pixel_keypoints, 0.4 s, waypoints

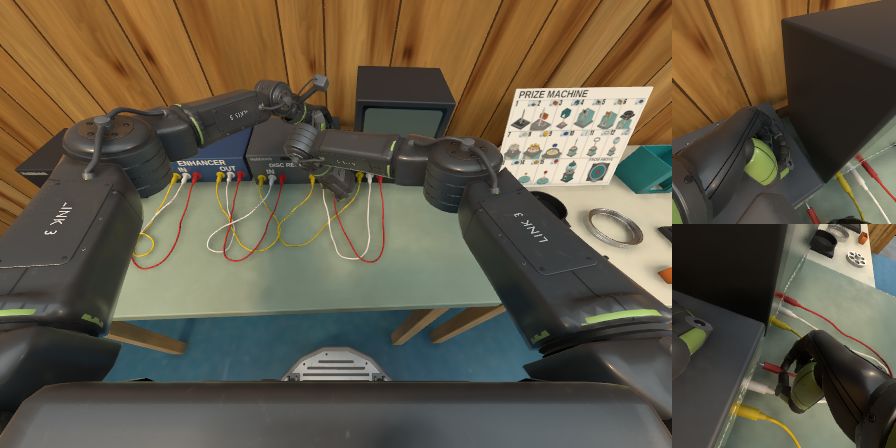R -5 -98 679, -22 30 93, 97 19 17, 0, tips 16 36 107, 19 52 108, 6 45 64, -10 43 57, -22 41 52. L -5 -243 674, 50 56 66, -15 80 -58, 0, tips 18 -39 105, 20 -50 107, 6 -45 63, -10 -43 56, -22 -41 51. Base. Head 0 54. Camera 1327, 0 -59 -81

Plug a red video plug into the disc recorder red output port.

R507421495494445501501447501t502505498i501496498m500499501r500499500l500500501 L474326520497384517498378517t501491497i502507497m500500500r500501500l501500502 B501500500 E499500
